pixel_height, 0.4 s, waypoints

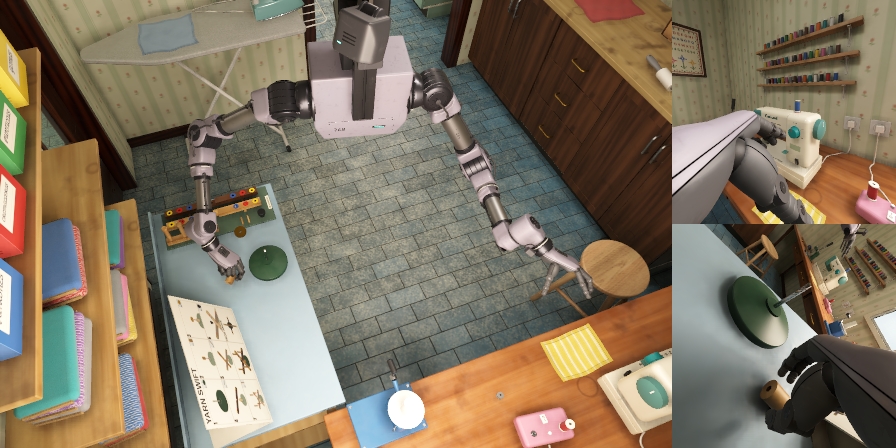R -409 1541 775, -9 93 -36, 97 -1 -25, 45, tips 15 16 124, 23 77 125, 5 76 125, -11 40 66, -27 37 60. L 669 1279 577, 12 71 -69, -92 35 20, 96, tips 15 12 123, 26 -105 124, 5 -106 125, -16 -106 122, -40 -102 103. Base. Camera 1573, -1 84 54, 100 1 0

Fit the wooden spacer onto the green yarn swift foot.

R230275020500500500487t500506500i500492500m500492500r500500501l500500500 L565292294 B500500500
